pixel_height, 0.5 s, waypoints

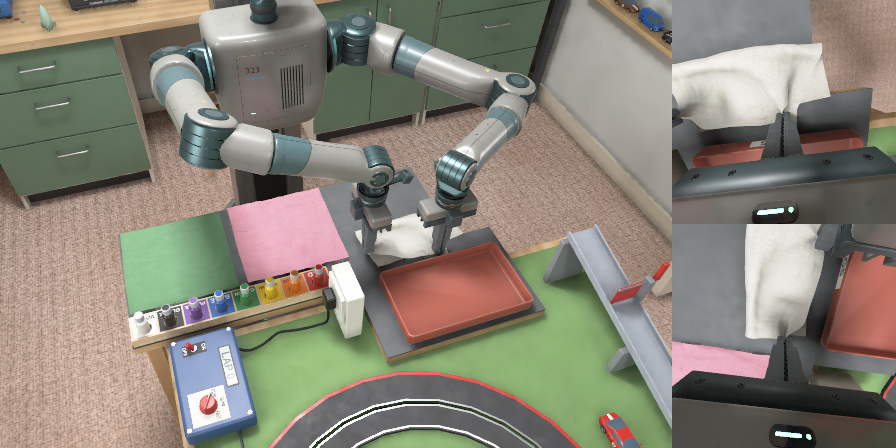R 90 1089 899, 0 100 0, 33 0 -95, 2. L 265 1115 919, 0 100 1, 94 0 33, 3. Camera 1130, 1 75 66, 100 -1 0

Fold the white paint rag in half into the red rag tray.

R367243048500500500498 L438242028500500500497
